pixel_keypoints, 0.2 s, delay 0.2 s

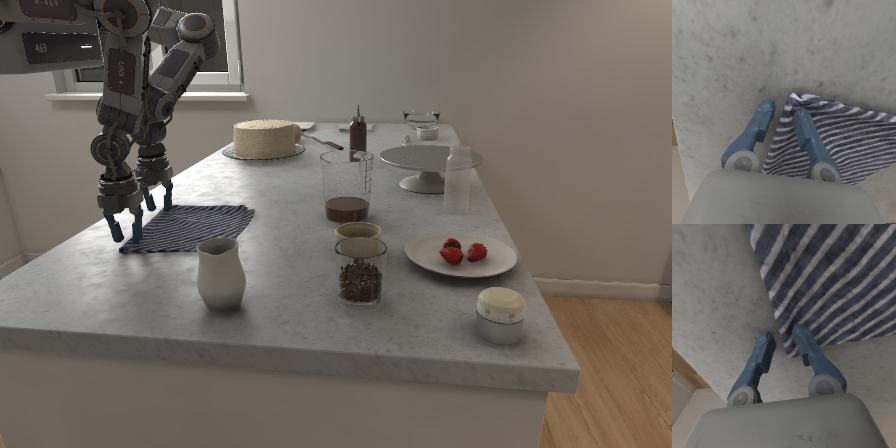R -422 22 960, 1 93 36, 100 -1 0, 20. L -422 -45 1134, 1 93 36, 100 -1 0, 20. Base. Camera 387, -1 -93 -36

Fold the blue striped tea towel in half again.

R282392474272482475313481474 L320364489344439489310439490 B500500500
